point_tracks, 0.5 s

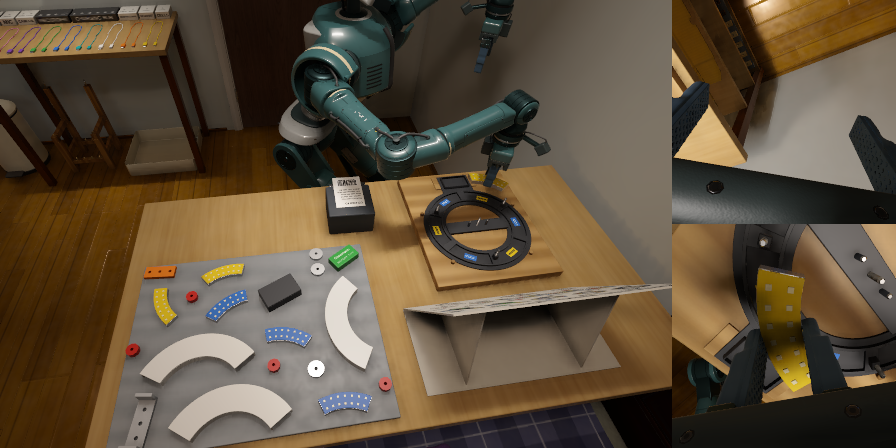R 405 -122 1001, -3 66 75, -36 69 -63, 29. L 436 -487 1121, -1 65 76, 44 -68 59, 110. Base. Camera 792, 1 -65 -76
0: (504.5, 139.2, 0.911)
1: (489.1, 171.3, 1.016)
2: (487.1, 182.6, 0.985)
10: (495.6, 15.2, 1.030)
11: (486.6, 49.5, 1.159)
12: (477.2, 68.0, 1.083)
base: (0.000, 0.000, 0.000)

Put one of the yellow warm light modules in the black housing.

0: (508.6, 143.2, 0.926)
1: (492.9, 177.7, 1.022)
2: (492.1, 182.3, 1.010)
10: (495.5, 15.1, 1.030)
11: (486.5, 49.5, 1.159)
12: (477.1, 68.0, 1.082)
